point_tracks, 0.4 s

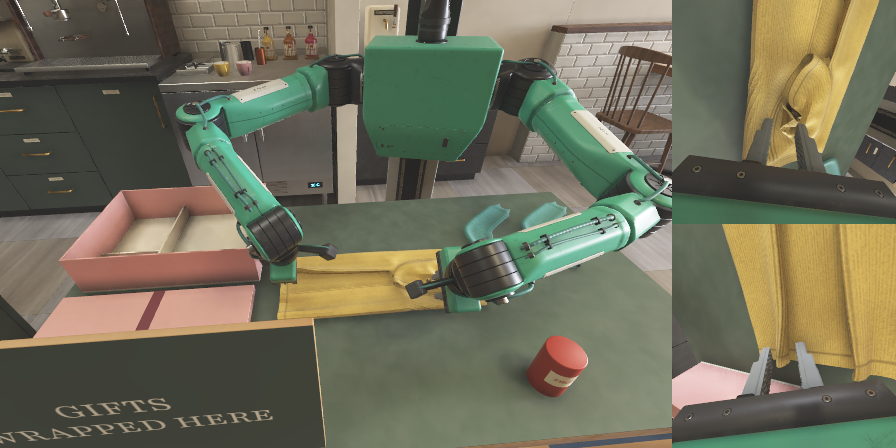R -105 99 717, -2 40 92, 7 91 -40, 29. L 213 128 656, -2 30 95, -6 -95 30, 28. Base. Camera 541, -2 -79 -61
0: (281.1, 249.6, 0.607)
1: (288.1, 256.5, 0.727)
2: (288.4, 277.5, 0.707)
10: (461.5, 277.0, 0.541)
11: (436.5, 273.5, 0.663)
12: (440.3, 296.9, 0.648)
base: (0.000, 0.000, 0.000)

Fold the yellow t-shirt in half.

0: (279.6, 253.5, 0.581)
1: (287.2, 259.2, 0.702)
2: (287.6, 283.7, 0.680)
10: (468.5, 283.5, 0.515)
11: (440.9, 276.7, 0.638)
12: (445.5, 304.8, 0.621)
